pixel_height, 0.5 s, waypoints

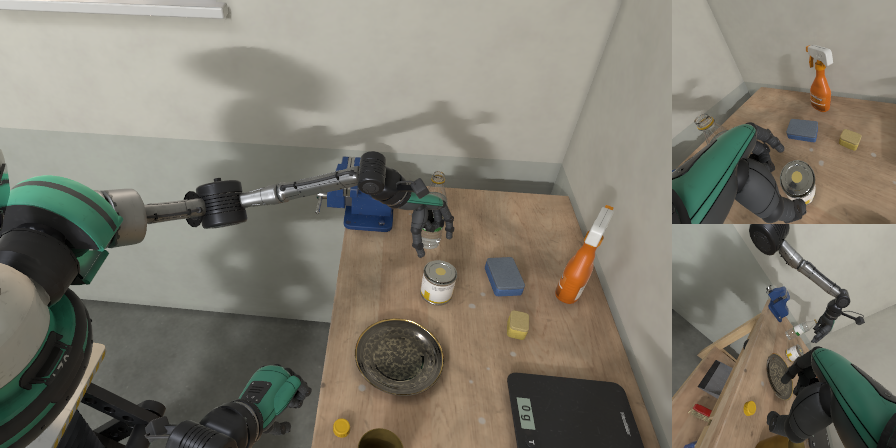R -74 733 383, 38 91 16, 20 -25 95, 26, tips 15 18 124, 15 75 126, 7 44 74, -10 40 66, -21 39 59. L 205 720 738, 25 91 -32, -78 0 -63, 47, tips 15 -5 124, 15 -89 125, 6 -43 74, -10 -40 66, -21 -39 59. Camera 888, 0 67 74, 100 0 0

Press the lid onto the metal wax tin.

R288406155500500500501t500500500i500500500m500500500r500500500l500500499 L410227217500500501499t500501500i500500500m500500500r500500500l500500500
